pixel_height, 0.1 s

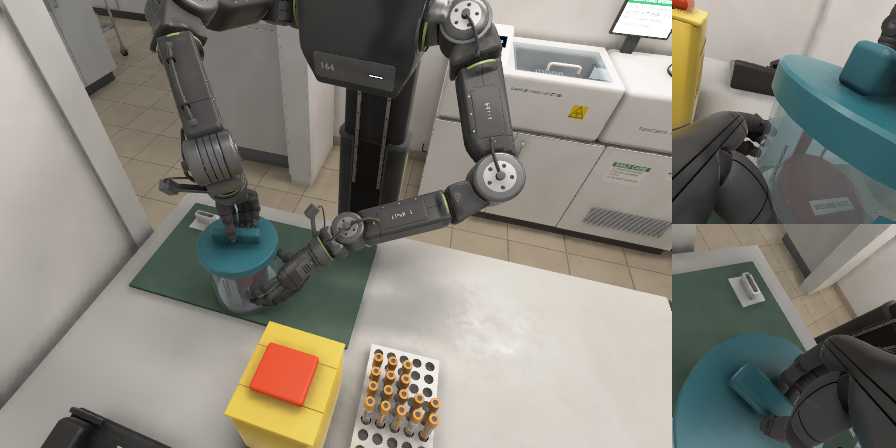R -179 525 481, 3 95 -30, -4 31 95, 19, tips 14 24 104, 17 56 105, 3 55 105, -10 53 102, -23 52 92. L -140 639 469, -83 50 24, 28 0 96, 81, tips 13 20 97, 18 -100 98, 3 -98 100, -11 -94 100, -24 -92 83. Base. Camera 711, 1 72 69, 100 -2 0

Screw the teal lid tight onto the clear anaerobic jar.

R234233180500500500485t501519494i500487496m500495498r500497499l500500500 L261273072500500500500t500499500i500507503m500501500r500502501
